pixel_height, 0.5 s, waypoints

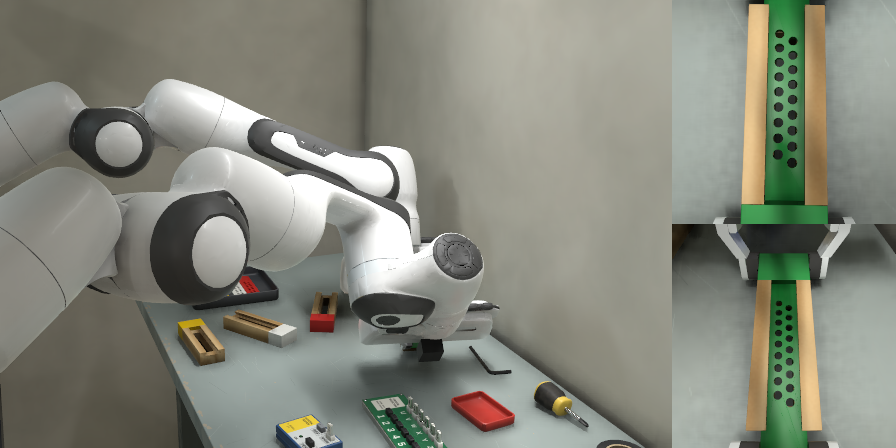R 135 571 1216, -9 74 66, 99 0 14, 24. L 116 576 1353, 6 91 -41, -99 0 -15, 40. Camera 596, 0 30 95, 100 -1 0

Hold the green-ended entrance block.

R419344025500500500476 L399309020500500500460
